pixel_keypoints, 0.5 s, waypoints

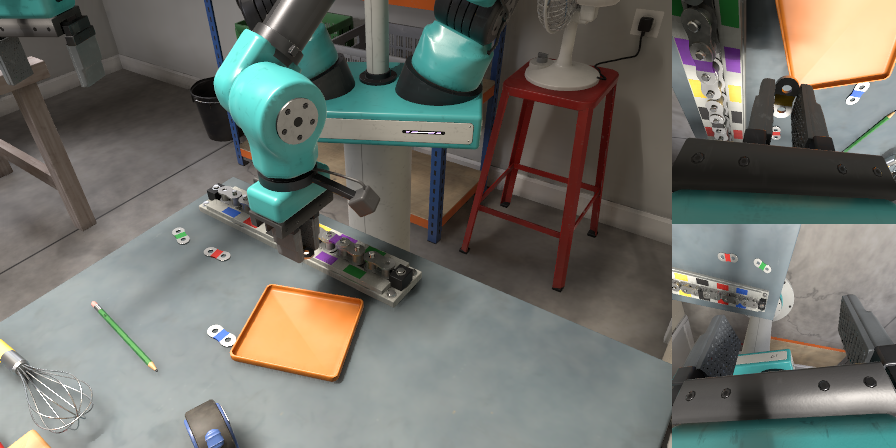R -348 -188 658, 7 79 61, -97 -8 21, 94. L -49 25 691, 7 79 61, -62 51 -60, 19. Camera 528, -7 -79 -61

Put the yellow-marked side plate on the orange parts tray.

R176126500 L447519464454638475464622460
